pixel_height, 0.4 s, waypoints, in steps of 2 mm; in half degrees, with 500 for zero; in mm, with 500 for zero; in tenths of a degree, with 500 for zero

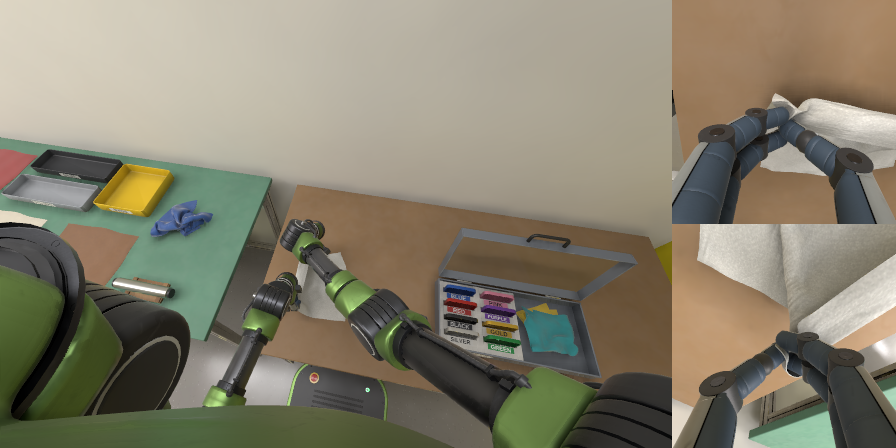R -94 882 459, -15 98 15, -69 1 -73, 0, tips 0 -5 146, 12 2 146, -12 6 148. L -132 882 259, 8 100 0, 6 0 100, 0, tips 0 5 144, 12 -4 146, -12 -3 146. Base. Camera 1825, 0 85 53, 100 0 0

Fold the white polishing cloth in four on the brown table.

R308244471500499500500t500532479i500479488m500473484 L293300471500500501501t500473483i500521488m500523487 B500500500
